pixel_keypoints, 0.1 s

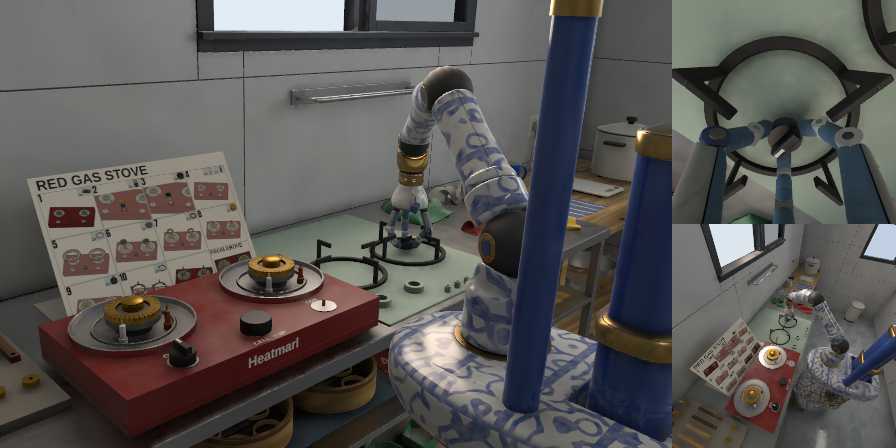R 175 44 1633, -3 95 31, -88 -17 44, 31, tips 0 -22 144, 20 14 145, -21 12 145. Base. Camera 576, 4 -95 -31

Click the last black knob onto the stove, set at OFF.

R573437494581511493559505495t500539471i454471451m548473450 B500500500
